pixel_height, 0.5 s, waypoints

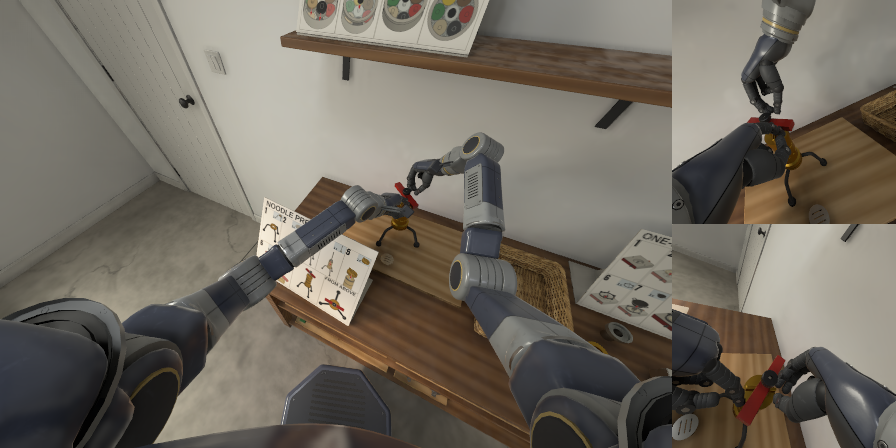R 261 513 548, -8 100 -4, -45 0 89, 5, tips 16 38 124, 23 58 125, 6 57 125, -10 41 66, -21 39 60. L 193 554 451, 37 93 -2, -46 17 -87, 0, tips 33 -78 95, 29 -109 121, 5 -40 64, -10 -37 59, -22 -37 55. Base. Head 7 52. Camera 803, 0 79 62, 100 0 0

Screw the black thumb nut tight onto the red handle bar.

R414189290499499500503t500497500i502501501m500501500r500500500l500500500 L396219249499500500500t500500500i499499500m500499500r500500501l500500500 B500500500
